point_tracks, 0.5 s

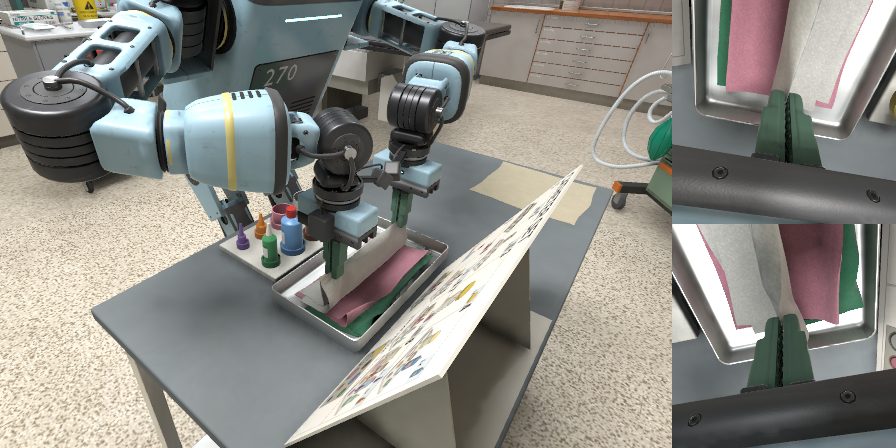R -2 69 616, -3 85 53, 78 35 -51, 2. L 119 -9 742, -3 84 54, -78 -36 52, 2. Base. Camera 472, 3 -84 -54
0: (336.3, 199.9, 0.553)
1: (328.1, 264.5, 0.622)
2: (339.2, 270.4, 0.611)
10: (406.6, 158.6, 0.677)
11: (393.4, 215.9, 0.748)
12: (403.6, 220.1, 0.736)
base: (0.000, 0.000, 0.000)

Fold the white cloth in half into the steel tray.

0: (342.8, 209.9, 0.552)
1: (334.2, 273.6, 0.621)
2: (344.5, 279.2, 0.611)
10: (412.3, 166.1, 0.676)
11: (398.8, 222.9, 0.746)
12: (408.7, 227.1, 0.735)
